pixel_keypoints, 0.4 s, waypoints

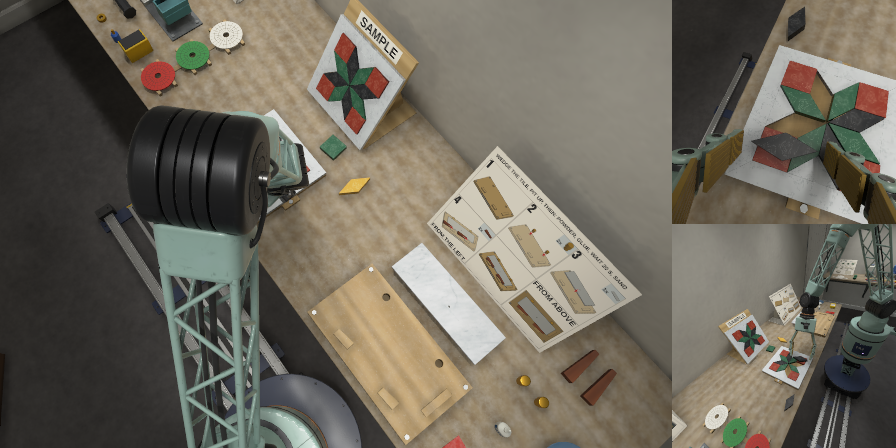R -201 -94 1307, -30 4 95, 67 -70 24, 113. Base. Camera 1272, -1 -33 -94

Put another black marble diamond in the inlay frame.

R424428486405454494436427485 B501500500
